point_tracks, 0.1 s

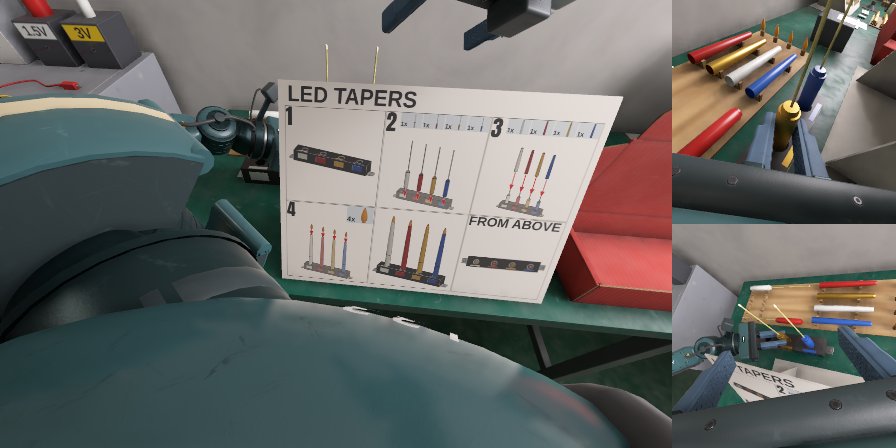R 114 -223 316, -40 -11 91, 92 -9 39, 110. L -19 -143 563, 86 4 50, 31 75 -59, 19. Base. Head 46 52. Camera 430, 0 -62 -78
0: (552.4, -58.6, 0.207)
1: (387.0, 15.6, 0.290)
2: (476.0, 37.1, 0.341)
10: (267.3, 141.2, 0.503)
11: (328.4, 158.5, 0.552)
12: (322.8, 146.9, 0.575)
base: (0.000, 0.000, 0.000)
head: (0.801, 0.900)

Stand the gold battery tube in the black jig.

0: (552.2, -58.3, 0.207)
1: (387.0, 15.7, 0.291)
2: (475.9, 37.2, 0.342)
10: (267.6, 141.2, 0.503)
11: (329.5, 161.2, 0.548)
12: (321.9, 145.1, 0.580)
